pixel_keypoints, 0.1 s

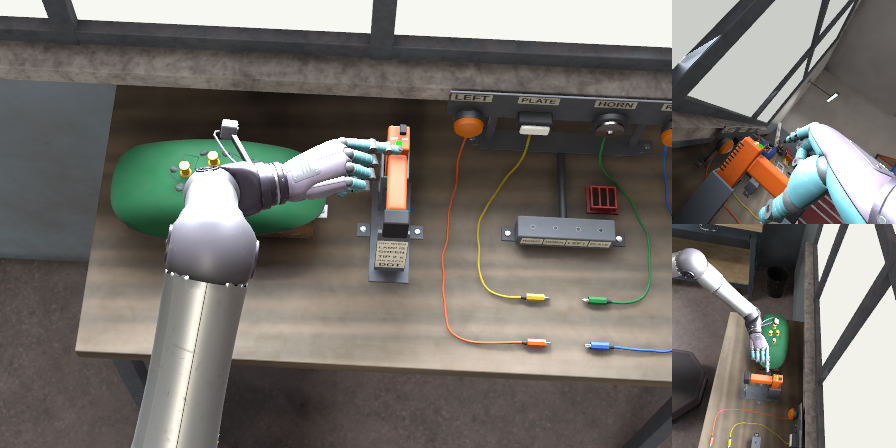R 45 -78 1624, 69 15 71, 67 -49 -56, 70, tips 15 -11 123, 15 104 124, 6 44 75, -10 40 67, -22 39 61. Camera 1649, 1 -43 -90

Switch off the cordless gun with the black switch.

R478392496517425496550393503t501516502i500485501m500500500r500500499l501500498
